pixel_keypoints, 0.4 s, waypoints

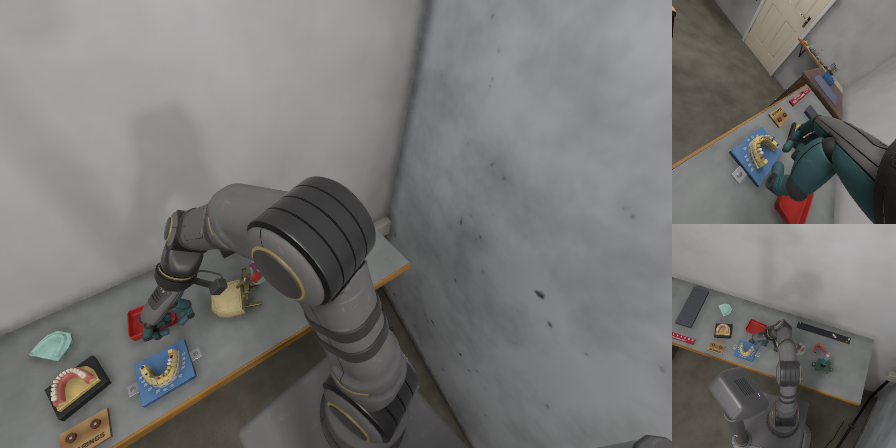R -305 198 573, 1 67 74, -75 49 -44, 9, tips 15 24 91, 15 55 91, 6 37 62. Base. Head -39 48. Camera 688, 0 -68 -74

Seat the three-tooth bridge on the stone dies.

R348529540377586522366586545t500500500i500499500m500500500 B500500500
